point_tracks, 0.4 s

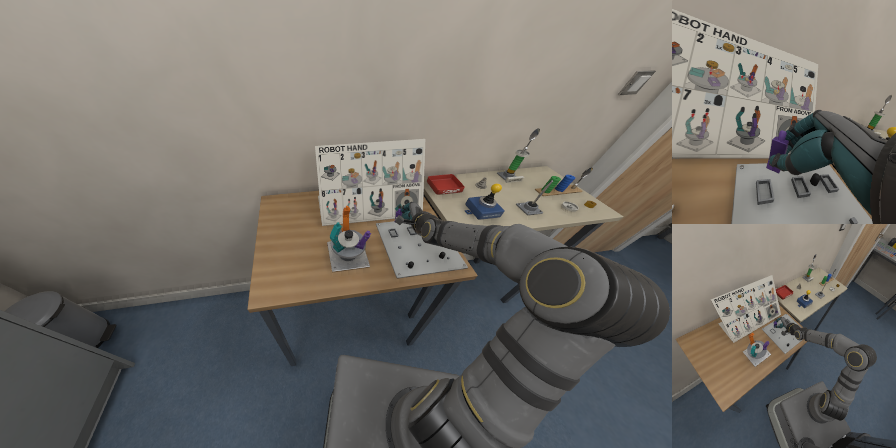R 215 -24 763, -38 25 89, 42 -81 41, 10, tips 12 31 105, 18 54 107, 4 54 107. Base. Head 9 46. Camera 640, 0 -70 -72
0: (423.9, 204.5, 0.656)
1: (396.7, 219.5, 0.757)
2: (399.3, 212.5, 0.769)
3: (0.012, 0.031, 0.105)
4: (0.018, 0.054, 0.107)
5: (0.004, 0.054, 0.107)
base: (0.000, 0.000, 0.000)
head: (0.155, 0.798)

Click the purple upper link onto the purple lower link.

0: (410.0, 193.5, 0.639)
1: (388.2, 208.8, 0.748)
2: (391.2, 204.7, 0.755)
3: (0.013, 0.045, 0.100)
4: (0.017, 0.047, 0.105)
5: (0.003, 0.048, 0.105)
